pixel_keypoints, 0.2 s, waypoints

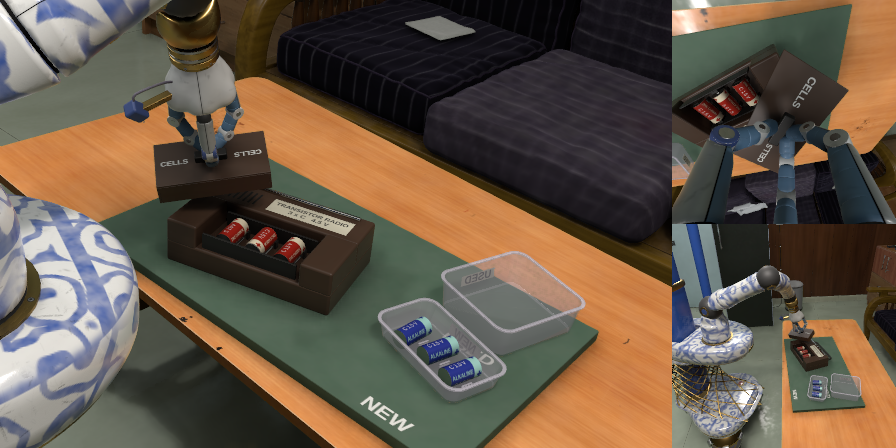R -165 -99 1165, 2 67 74, -16 -73 66, 8, tips 0 -16 145, 7 8 142, -6 8 143. Base. Camera 1164, 10 -84 -53

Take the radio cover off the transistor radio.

R332253522347371520342358514t500518490i489488491m512487490 B500500500
